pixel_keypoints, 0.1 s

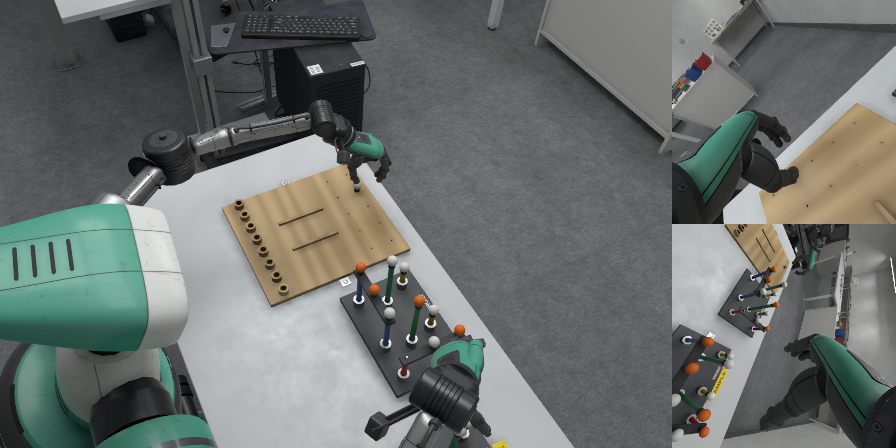R 200 248 936, 53 56 64, -15 -68 72, 96, tips 15 -12 123, 21 106 124, 4 106 125, -13 107 122, -28 104 102. L 76 -111 1516, 0 63 77, -97 20 -17, 38, tips 15 -20 124, 24 -73 125, 6 -74 125, -10 -40 66, -22 -39 59. Base. Camera 1211, 1 -63 -78

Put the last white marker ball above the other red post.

R599697500 L525366530512423528534417528t500500500i500500500m500500500r500500500l501500500 B500500500
